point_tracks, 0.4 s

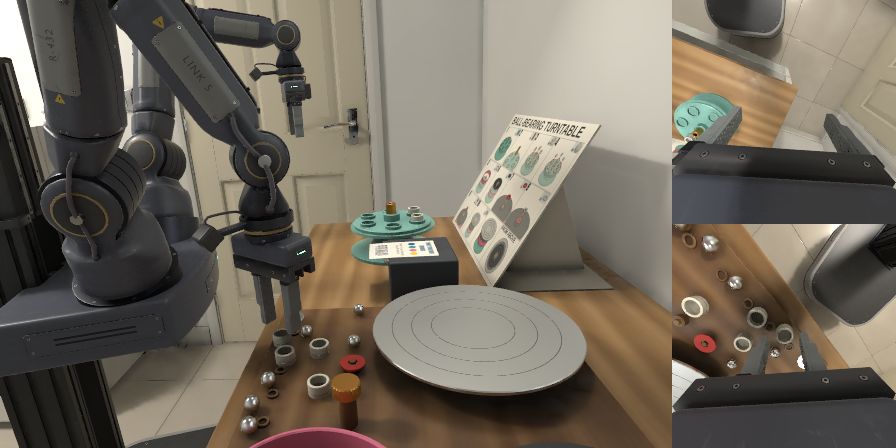R -77 131 587, 9 96 28, -77 -11 63, 40. L -101 -238 1083, 8 96 28, -20 -26 95, 110. Base. Camera 329, -8 -96 -28
0: (268.4, 235.2, 0.554)
1: (294.7, 322.6, 0.569)
2: (265.2, 311.7, 0.606)
10: (290.4, 81.0, 1.050)
11: (292.9, 129.0, 1.145)
12: (298.7, 131.4, 1.022)
base: (0.000, 0.000, 0.000)

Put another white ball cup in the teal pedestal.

0: (268.7, 248.5, 0.559)
1: (294.7, 334.9, 0.574)
2: (265.5, 323.3, 0.611)
10: (290.7, 81.1, 1.051)
11: (293.2, 129.1, 1.145)
12: (298.9, 131.5, 1.022)
